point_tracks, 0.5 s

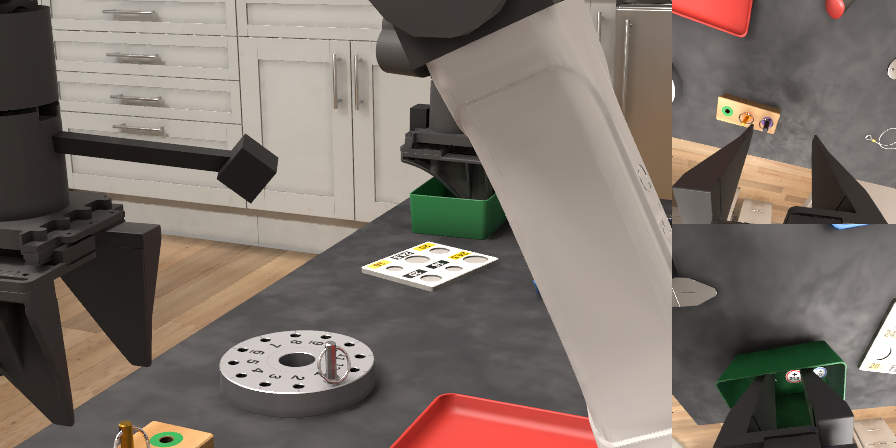R 172 -15 1254, 0 96 29, -39 27 -88, 31. L -126 80 602, 3 96 28, -35 27 -90, 75. Camera 1169, -3 -96 -29
0: (493.6, 104.1, 1.219)
1: (495.2, 204.1, 1.276)
2: (482.6, 215.9, 1.231)
10: (79.7, 154.5, 0.569)
11: (50.1, 409.8, 0.560)
12: (145.8, 340.3, 0.645)

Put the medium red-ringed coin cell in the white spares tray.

0: (494.2, 107.3, 1.219)
1: (493.5, 208.7, 1.271)
2: (484.8, 217.2, 1.239)
